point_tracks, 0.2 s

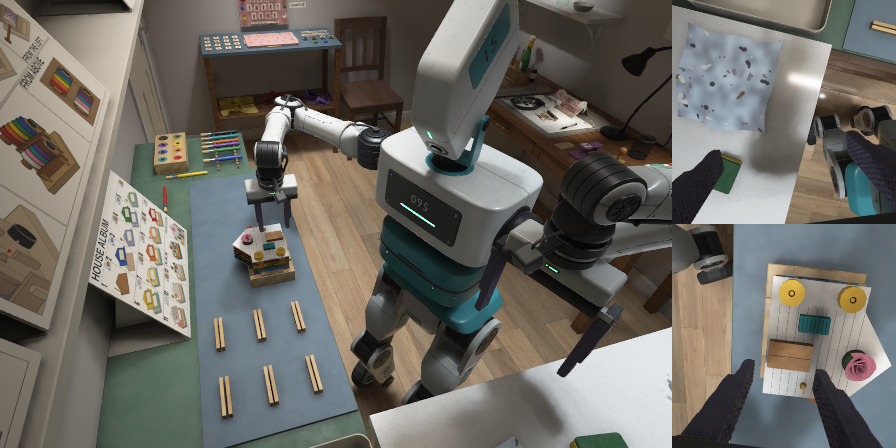R -175 2 1171, -6 64 76, -97 14 -20, 61. L 273 158 607, -3 75 66, -62 -53 58, 128. Base. Camera 912, 3 -76 -65
0: (270.8, 194.0, 1.079)
1: (287.4, 221.5, 1.179)
2: (258.7, 225.6, 1.163)
10: (551.9, 275.8, 0.528)
11: (479.9, 298.7, 0.650)
12: (569.2, 367.7, 0.564)
base: (0.000, 0.000, 0.000)

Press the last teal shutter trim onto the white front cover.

0: (269.5, 197.0, 1.070)
1: (286.1, 224.3, 1.170)
2: (257.2, 229.0, 1.152)
10: (549.3, 275.6, 0.528)
11: (478.0, 298.4, 0.650)
12: (566.7, 367.7, 0.564)
base: (0.000, 0.000, -0.031)
